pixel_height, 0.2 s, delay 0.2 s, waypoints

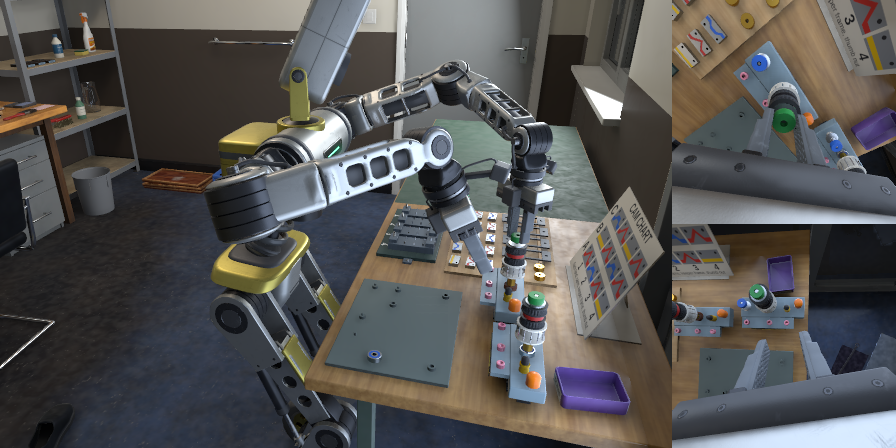R 228 424 759, 47 88 -3, -6 0 -100, 38. L 379 513 1019, 0 100 0, 44 0 -90, 26. Base. Camera 703, -1 43 90, 100 2 0

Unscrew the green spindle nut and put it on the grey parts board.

R479256279500500500500 L517233191499397500492 B500500500
